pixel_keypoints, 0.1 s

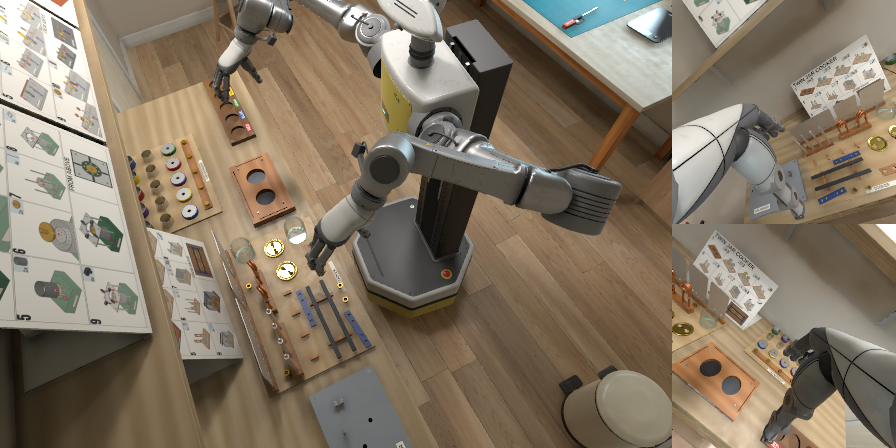R -280 -404 1290, 8 52 85, -83 50 -23, 104, tips 9 -10 133, 25 112 135, 6 113 135, -11 113 131. L 7 45 880, 8 52 85, 83 -50 23, 104, tips 9 10 133, 25 -112 135, 6 -113 135, -11 -113 131. Base. Camera 2061, -8 -51 -85

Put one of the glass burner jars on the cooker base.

R394250492423287493387314493t500500500i500500500m500500500r500500500 L498484500
